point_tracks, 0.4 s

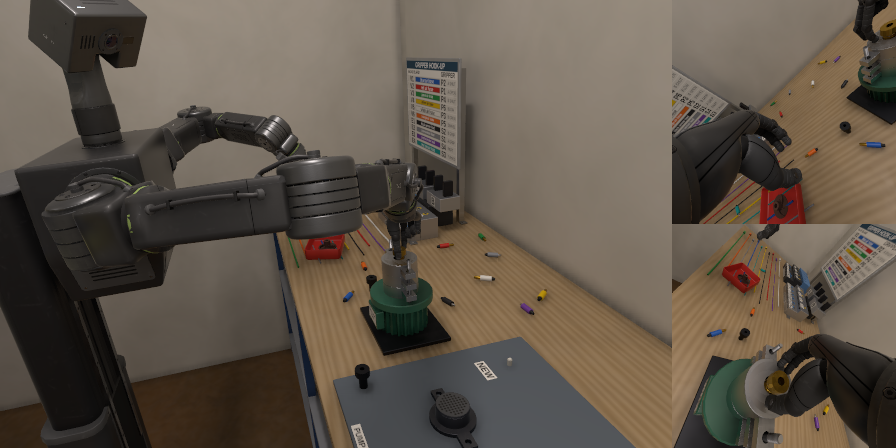R 133 53 944, 10 93 34, 23 -36 90, 37, tips 12 14 104, 20 64 105, 5 64 105, -8 33 53, -18 34 48. L -39 -68 1160, 9 92 37, -97 17 -17, 32, tips 12 -17 104, 20 -61 105, 5 -62 105, -8 -34 56, -18 -33 50. Base. Camera 604, -9 -92 -37
0: (395.1, 193.8, 0.903)
1: (396.8, 253.9, 0.918)
2: (399.6, 242.8, 0.970)
3: (0.012, 0.014, 0.104)
4: (0.020, 0.064, 0.105)
5: (0.005, 0.064, 0.105)
6: (-0.008, 0.033, 0.053)
7: (-0.018, 0.034, 0.048)
10: (314.8, 151.1, 1.115)
11: (310.1, 198.3, 1.155)
12: (329.6, 195.2, 1.164)
13: (0.012, -0.017, 0.104)
14: (0.020, -0.061, 0.105)
15: (0.005, -0.062, 0.105)
16: (-0.008, -0.034, 0.056)
17: (-0.018, -0.033, 0.050)
base: (0.000, 0.000, 0.000)

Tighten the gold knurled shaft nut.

0: (395.9, 194.5, 0.899)
1: (404.6, 251.7, 0.927)
2: (392.0, 245.6, 0.960)
3: (0.013, 0.022, 0.104)
4: (0.020, 0.059, 0.105)
5: (0.005, 0.059, 0.105)
6: (-0.008, 0.033, 0.056)
7: (-0.017, 0.033, 0.050)
10: (315.1, 151.1, 1.115)
11: (310.4, 198.3, 1.155)
12: (329.9, 195.2, 1.164)
13: (0.013, -0.017, 0.104)
17: (-0.018, -0.033, 0.049)
